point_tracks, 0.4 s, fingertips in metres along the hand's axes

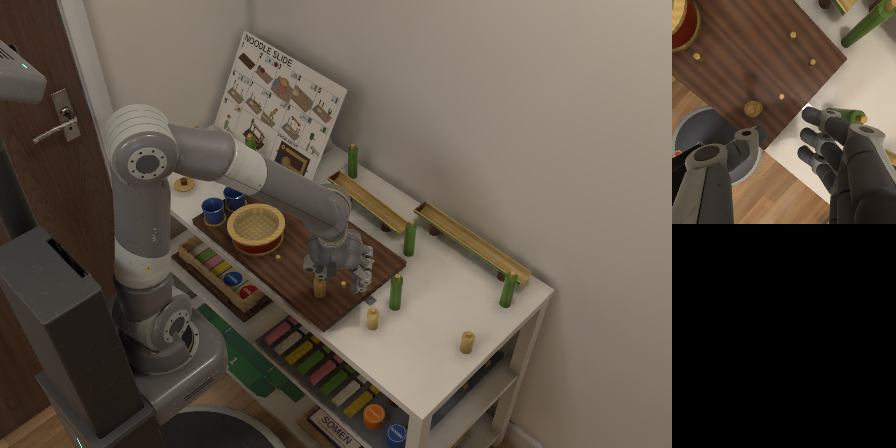R 11 112 1623, 10 50 86, 99 1 -12, 43, tips 0 -34 176, 30 32 178, 0 32 178, -30 32 178. Base. Camera 1371, 0 -70 -71
0: (334.4, 248.0, 1.519)
1: (326.0, 272.7, 1.626)
2: (353.8, 273.4, 1.619)
3 thumb: (0.000, -0.034, 0.176)
4 index: (0.030, 0.032, 0.178)
5 middle: (0.000, 0.032, 0.178)
6 ring: (-0.030, 0.032, 0.178)
base: (0.000, 0.000, 0.000)

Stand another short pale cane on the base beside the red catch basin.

0: (350.2, 272.8, 1.494)
1: (340.4, 282.3, 1.613)
2: (368.7, 282.9, 1.607)
4 index: (0.030, 0.031, 0.178)
